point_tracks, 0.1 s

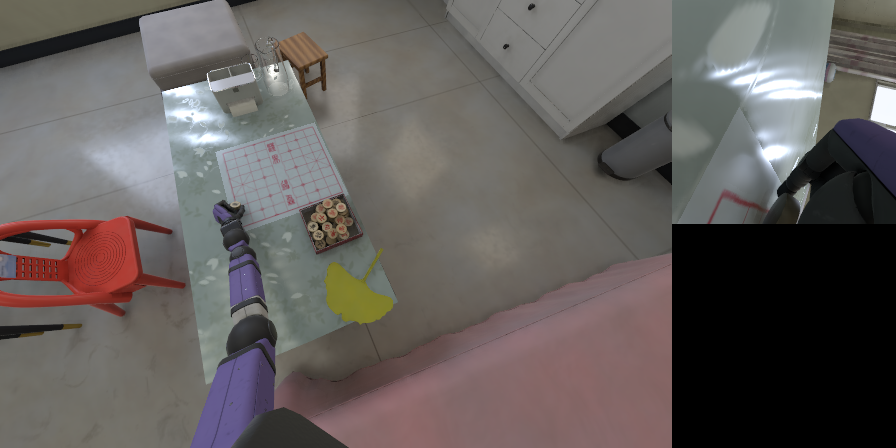R -400 -68 887, 13 -59 80, -99 -11 8, 17, tips 16 20 122, 15 71 123, 7 33 76, -8 30 69, -17 31 62. Base. Camera 815, 0 -36 -93
0: (217.3, 223.9, 0.791)
1: (238.3, 206.4, 0.885)
2: (229.5, 205.4, 0.888)
3: (0.016, 0.020, 0.122)
4: (0.015, 0.071, 0.123)
5: (0.007, 0.033, 0.076)
6: (-0.008, 0.030, 0.069)
7: (-0.017, 0.031, 0.062)
base: (0.000, 0.000, 0.000)

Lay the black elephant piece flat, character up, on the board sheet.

0: (217.3, 223.9, 0.791)
1: (236.6, 206.2, 0.886)
2: (231.3, 205.6, 0.888)
3: (0.016, 0.024, 0.122)
4: (0.015, 0.068, 0.123)
6: (-0.008, 0.030, 0.068)
7: (-0.016, 0.031, 0.062)
